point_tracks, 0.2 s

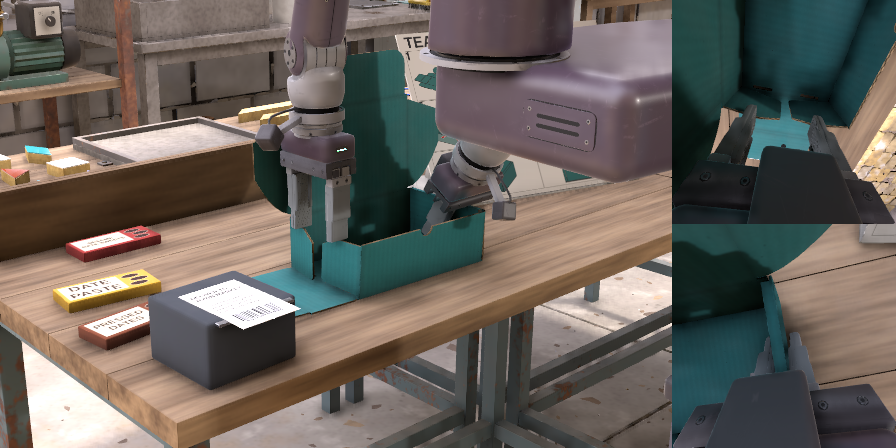R 148 8 1473, -30 67 68, 79 -23 58, 15. L -22 0 1313, 1 95 31, 63 23 -74, 63. Base. Camera 493, 0 -95 -31
0: (469.9, 169.8, 1.392)
1: (428.5, 231.2, 1.463)
2: (446.2, 225.7, 1.483)
10: (316.2, 132.4, 1.276)
11: (338.6, 231.0, 1.282)
12: (298.4, 216.1, 1.344)
base: (0.000, 0.000, 0.000)

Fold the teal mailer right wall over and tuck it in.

0: (471.6, 180.1, 1.396)
1: (430.3, 239.5, 1.469)
2: (446.2, 234.4, 1.487)
10: (317.2, 141.2, 1.277)
11: (340.3, 239.8, 1.280)
12: (299.3, 225.1, 1.344)
